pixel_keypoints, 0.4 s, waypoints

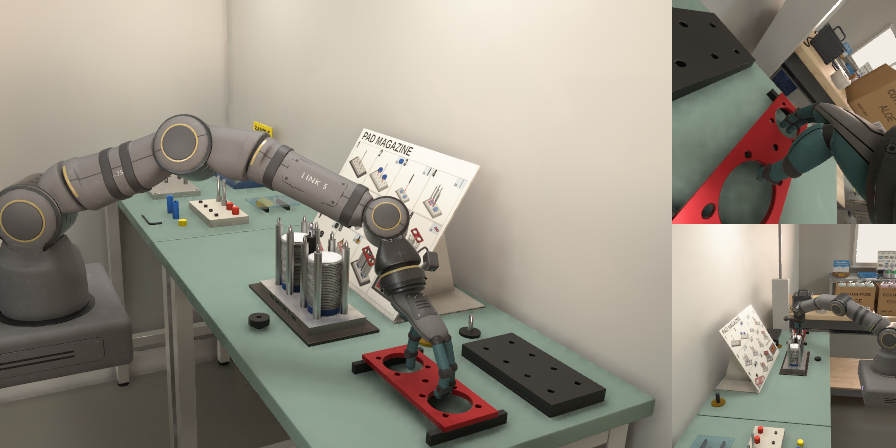R 123 205 916, -4 96 29, 46 27 -85, 64, tips 13 1 105, 20 78 105, 5 79 105. Base. Camera 1340, 3 -96 -29

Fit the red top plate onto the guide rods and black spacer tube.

R594611504571710505607755501t500499500i500502500m501501500 B500501500
